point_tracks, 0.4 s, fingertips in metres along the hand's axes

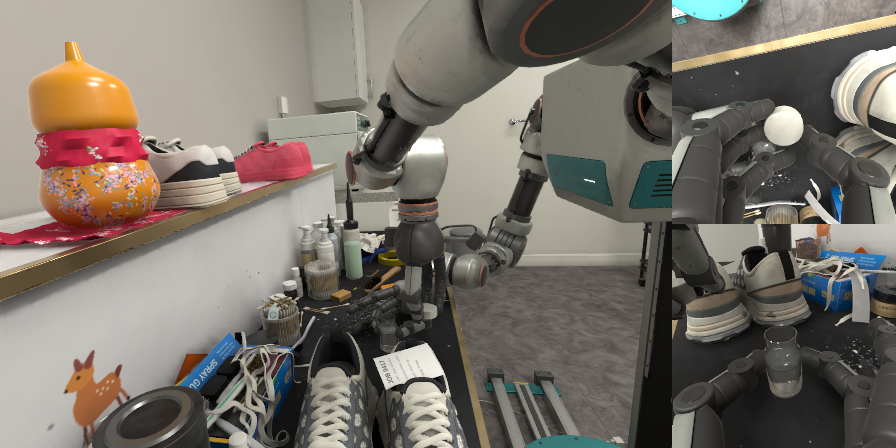R 98 190 659, -57 39 -72, -80 -7 60, 24, tips 0 -22 144, 23 78 145, 0 19 146, -23 77 145. L 138 135 588, 8 97 22, -46 23 -86, 23, tips 0 20 144, 23 -17 146, 0 -20 147, -23 4 142. Camera 373, -8 -97 -22
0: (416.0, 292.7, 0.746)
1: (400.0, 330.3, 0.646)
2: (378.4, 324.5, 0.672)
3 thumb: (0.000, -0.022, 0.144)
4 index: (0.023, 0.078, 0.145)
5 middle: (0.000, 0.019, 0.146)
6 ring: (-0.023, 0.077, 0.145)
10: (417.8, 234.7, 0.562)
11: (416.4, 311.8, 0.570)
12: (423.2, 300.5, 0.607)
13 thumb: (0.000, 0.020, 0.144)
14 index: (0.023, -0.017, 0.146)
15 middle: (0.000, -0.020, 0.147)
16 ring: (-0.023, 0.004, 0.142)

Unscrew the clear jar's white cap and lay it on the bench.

0: (416.0, 292.7, 0.746)
1: (396.3, 329.4, 0.650)
2: (381.8, 325.4, 0.668)
3 thumb: (0.000, 0.008, 0.128)
5 middle: (0.000, -0.026, 0.117)
6 ring: (-0.023, 0.078, 0.145)
10: (429.5, 243.1, 0.555)
11: (427.0, 318.3, 0.572)
12: (435.7, 311.6, 0.590)
13 thumb: (0.000, 0.002, 0.137)
14 index: (0.023, -0.001, 0.140)
15 middle: (0.000, -0.005, 0.141)
16 ring: (-0.023, 0.005, 0.142)
